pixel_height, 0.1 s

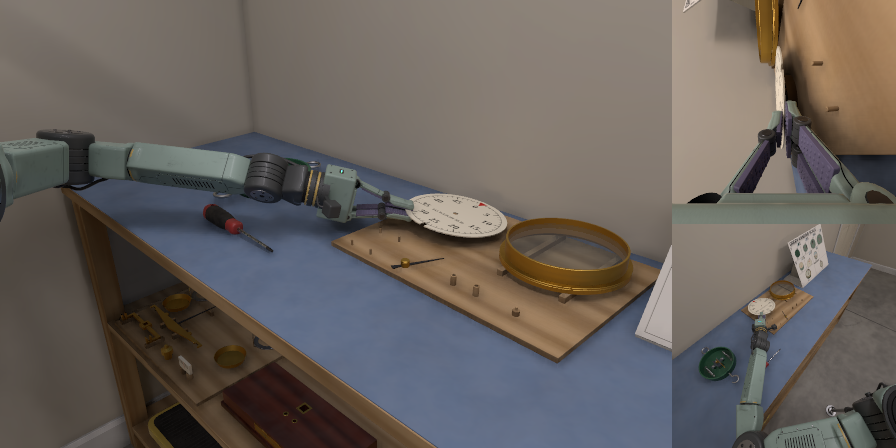R 108 402 915, 97 24 -5, -24 97 2, 2. Base. Camera 444, -1 42 91, 100 3 0

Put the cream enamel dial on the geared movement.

R402207042500500501498 B500500500
